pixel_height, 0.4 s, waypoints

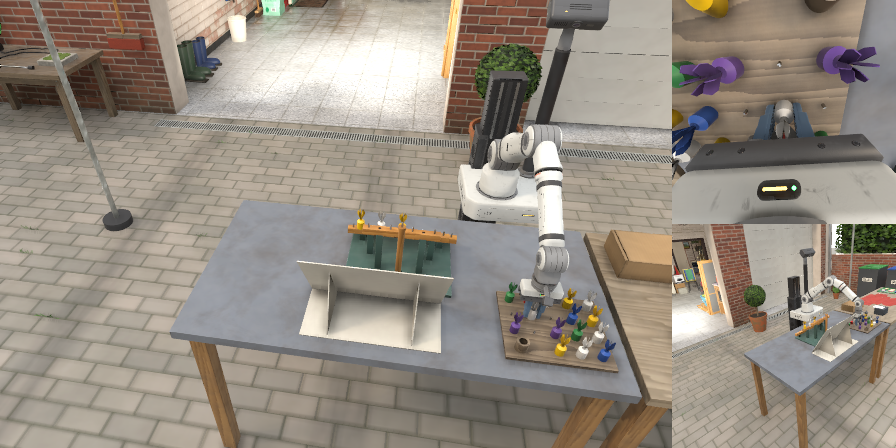R 587 1096 937, 0 100 0, -99 0 16, 25. Base. Camera 1126, -1 62 78, 100 1 0

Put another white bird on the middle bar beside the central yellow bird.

R533307053500500500492 B500500500
